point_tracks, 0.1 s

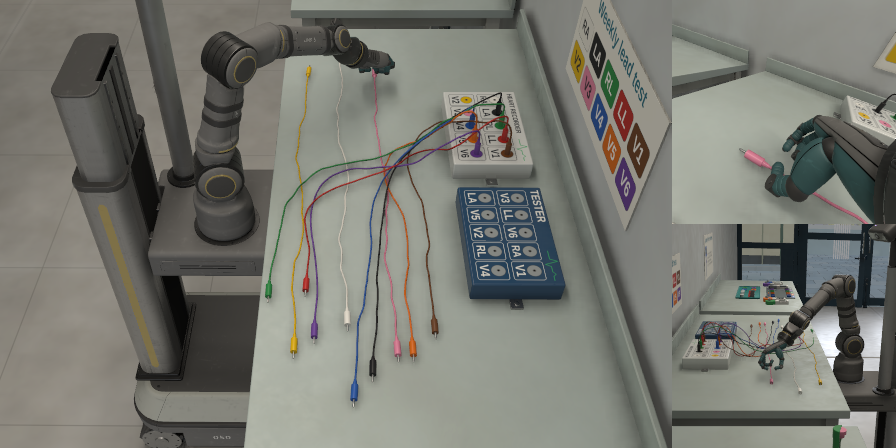R 97 -378 1799, -1 24 97, 100 -2 1, 10, tips 15 24 90, 15 56 91, 6 37 62. Base. Camera 1917, -1 -69 -72
0: (377.4, 48.1, 1.683)
1: (368.1, 71.1, 1.799)
2: (380.2, 70.9, 1.799)
3: (0.015, 0.024, 0.090)
4: (0.015, 0.056, 0.091)
5: (0.006, 0.037, 0.062)
base: (0.000, 0.000, 0.000)

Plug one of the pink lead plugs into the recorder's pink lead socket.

0: (376.5, 48.0, 1.693)
1: (368.0, 70.9, 1.809)
2: (379.7, 70.8, 1.809)
3: (0.015, 0.025, 0.090)
4: (0.015, 0.055, 0.091)
